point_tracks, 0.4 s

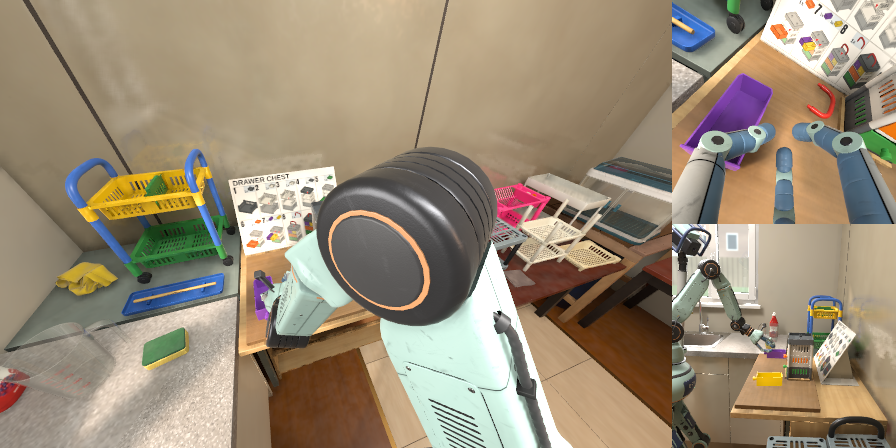R -158 187 663, -28 -2 96, 94 -19 27, 22, tips 0 -19 146, 16 9 146, -16 10 147. Base. Camera 653, 0 -79 -61
0: (283.9, 300.5, 0.548)
1: (274.4, 288.0, 0.657)
2: (288.6, 284.2, 0.668)
3: (0.000, -0.019, 0.146)
4: (0.016, 0.009, 0.146)
5: (-0.016, 0.010, 0.147)
base: (0.000, 0.000, 0.000)

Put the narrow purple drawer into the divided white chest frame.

0: (272.8, 306.0, 0.536)
1: (264.6, 292.6, 0.645)
2: (279.1, 288.5, 0.657)
5: (-0.016, 0.010, 0.146)
